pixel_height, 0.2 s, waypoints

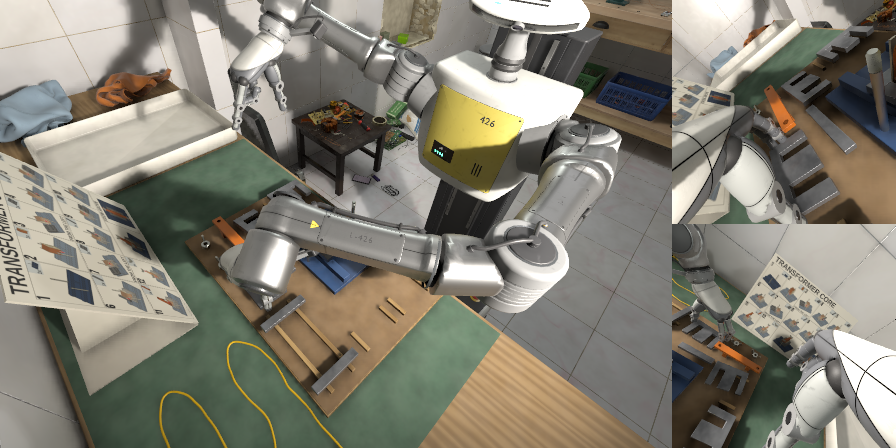R -149 355 632, 0 100 0, -76 0 -65, 72, tips 9 -9 133, 16 111 135, 7 47 80, -11 43 71. L -148 575 355, -1 100 1, 67 1 -75, 89, tips 10 2 134, 26 -103 136, 7 -104 135, -11 -45 62. Base. Camera 602, 2 74 68, 100 -3 0

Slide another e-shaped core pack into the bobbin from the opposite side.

R260114247500500500499t500500500i500500500m500500500r500500500 L254284026500500500486t502452496i499524501m499526497r500498498 B500500500
